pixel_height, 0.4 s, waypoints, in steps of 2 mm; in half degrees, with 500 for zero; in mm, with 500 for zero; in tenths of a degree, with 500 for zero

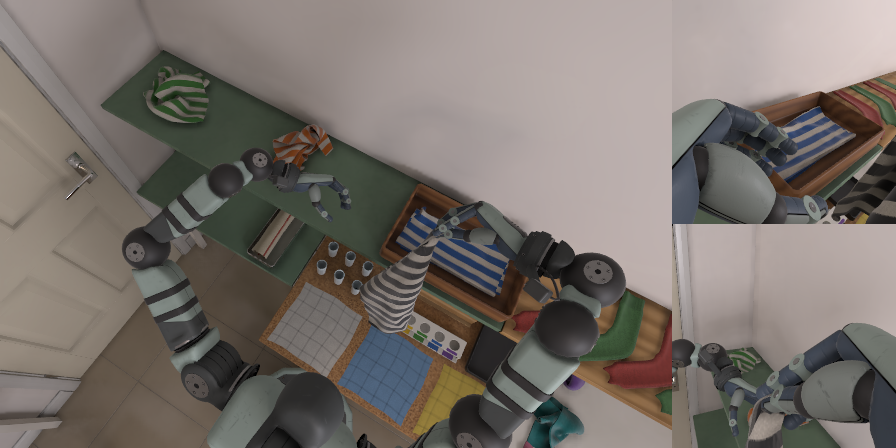R 192 528 236, -78 62 4, -18 -29 94, 0, tips 10 39 104, 18 40 105, 3 43 107, -11 38 102. L 48 759 385, 54 50 -68, -78 -1 -63, 37, tips 13 -15 105, 17 -64 106, 4 -65 105, -11 -65 102. Base. Camera 1431, 5 91 42, 100 -6 0

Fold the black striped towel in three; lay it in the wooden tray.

R438235446477505509500t507533483i497481490m501487492r500500500 L336211332500498500501t500500500i500500500m500500500r500500500 B500500500
